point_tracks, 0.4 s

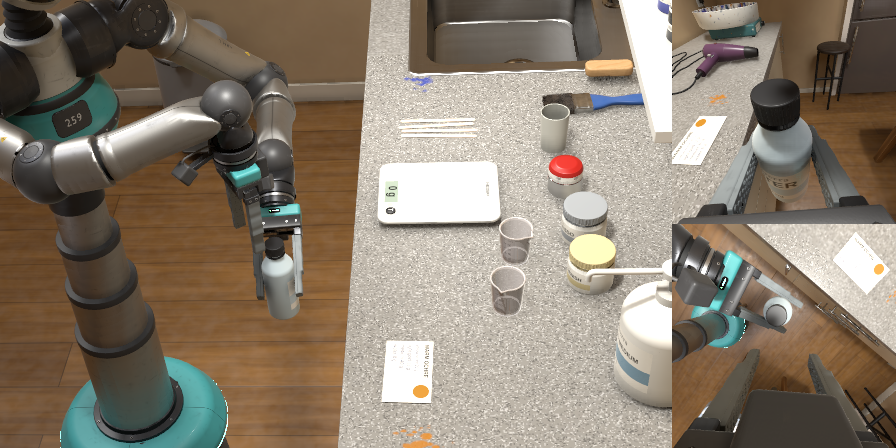R -131 12 1670, 8 76 65, 48 54 -69, 58. L -89 104 1764, 7 92 -38, -100 9 3, 49. Camera 1333, -8 -75 -66
0: (236.4, 167.5, 1.592)
1: (236.6, 216.9, 1.697)
2: (258.6, 245.6, 1.643)
10: (275.1, 218.7, 1.810)
11: (256.9, 290.6, 1.765)
12: (300.4, 286.9, 1.763)

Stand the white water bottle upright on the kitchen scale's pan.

0: (236.4, 166.4, 1.590)
1: (236.0, 215.4, 1.696)
2: (258.9, 245.2, 1.640)
10: (307.9, 187.9, 1.855)
11: (307.6, 257.4, 1.806)
12: (342.9, 249.5, 1.813)
